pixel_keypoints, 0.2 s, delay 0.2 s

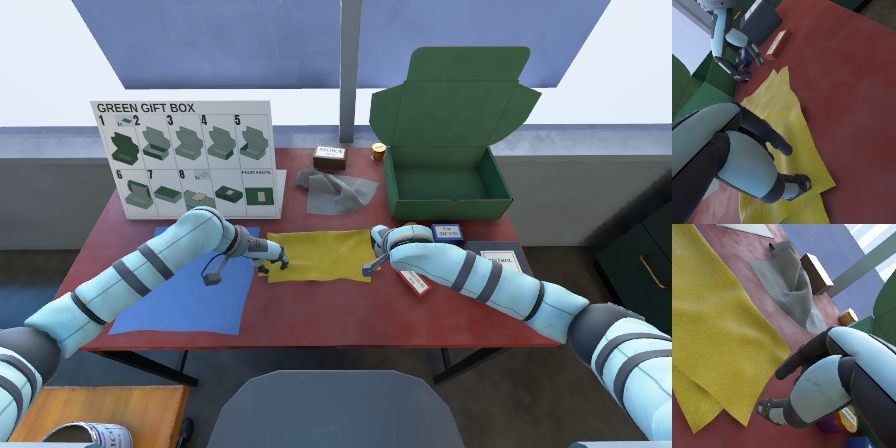R 98 68 716, 0 57 82, -22 -80 56, 15, tips 13 20 104, 13 58 106, 6 37 62. L -143 102 688, 2 58 82, -97 20 -12, 14, tips 13 -21 105, 13 -58 105, 5 -37 62. Base. Head 0 52. Camera 1463, 0 -58 -81

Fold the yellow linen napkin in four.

R545506519541557516536539516t500500500i499500500m500500499 L429535517433575517448573511t500500500i500500500m500500500 B500500500
